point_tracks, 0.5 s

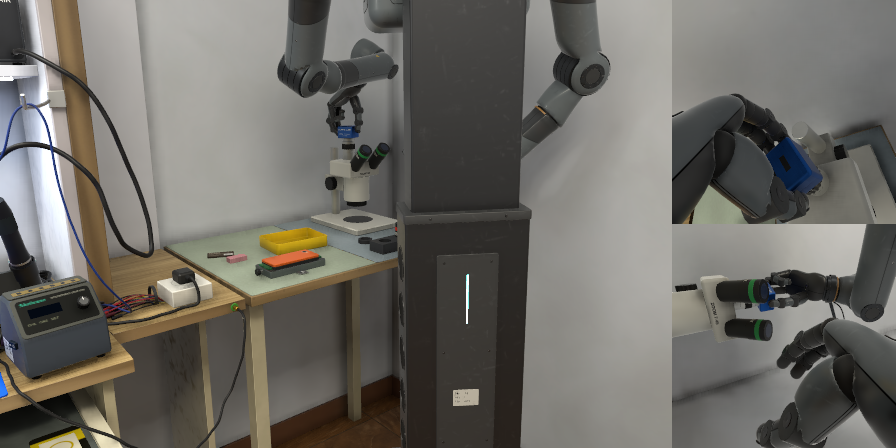R 229 -160 1518, 20 15 97, -62 -74 24, 60, tips 16 8 124, 27 85 125, 6 85 125, -13 40 66. L 35 -279 1671, 13 97 18, 81 0 -59, 47, tips 17 -15 124, 27 -80 125, 6 -77 125, -13 -40 67. Base. Camera 1178, -2 -97 -24
0: (417.9, 150.8, 1.402)
1: (430.6, 173.8, 1.508)
2: (410.8, 152.2, 1.528)
3: (0.016, 0.008, 0.124)
4: (0.027, 0.085, 0.125)
5: (0.006, 0.085, 0.125)
6: (-0.013, 0.040, 0.066)
10: (341.6, 86.3, 1.649)
11: (356.5, 126.7, 1.651)
12: (337.7, 129.0, 1.691)
13: (0.017, -0.015, 0.124)
14: (0.027, -0.080, 0.125)
15: (0.006, -0.077, 0.125)
16: (-0.013, -0.040, 0.067)
base: (0.000, 0.000, 0.000)

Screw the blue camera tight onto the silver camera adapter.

0: (417.9, 150.8, 1.401)
1: (430.6, 173.8, 1.508)
2: (410.8, 152.2, 1.527)
3: (0.017, 0.008, 0.124)
10: (346.2, 86.5, 1.656)
11: (348.3, 127.9, 1.646)
12: (346.6, 128.6, 1.695)
13: (0.018, -0.029, 0.122)
14: (0.025, -0.070, 0.123)
15: (0.006, -0.069, 0.123)
16: (-0.013, -0.040, 0.061)
